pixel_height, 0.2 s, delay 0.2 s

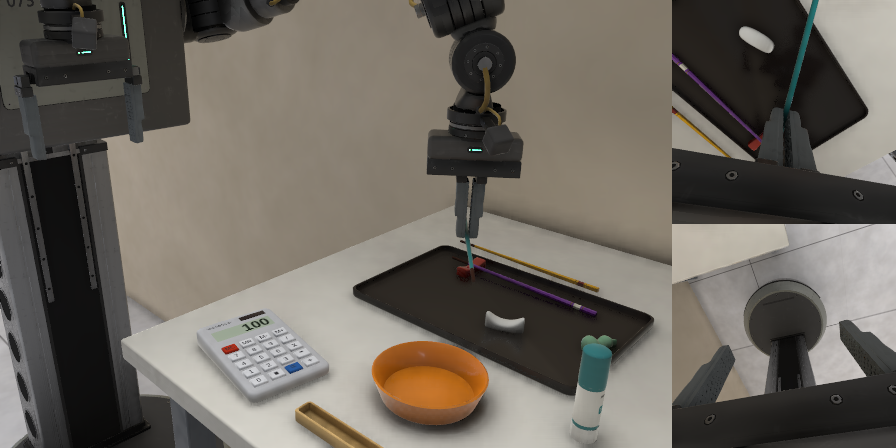R -302 190 763, 0 100 0, -74 0 -67, 110. L 168 302 756, -1 100 -2, -99 0 14, 5. Base. Camera 414, 0 37 93, 100 0 0

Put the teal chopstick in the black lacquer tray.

R088139224 L500253079498444499495 B500500500
